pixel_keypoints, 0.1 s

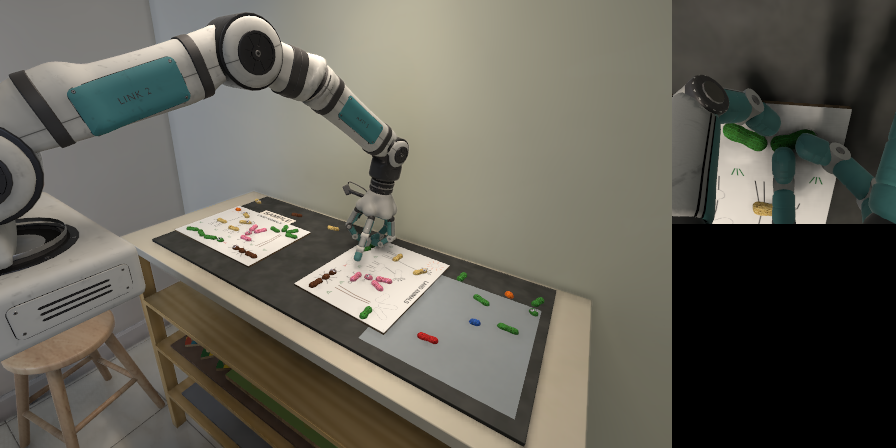R 87 49 915, -16 89 42, 99 16 6, 19, tips 0 -18 132, 112 -36 129, 11 13 131, -10 14 131, -113 -37 129. Base. Camera 453, 3 -90 -43

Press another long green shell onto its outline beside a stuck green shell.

R541467501522525501539530501t500500500i500500500m500503503r500501502l500500500 B500500500
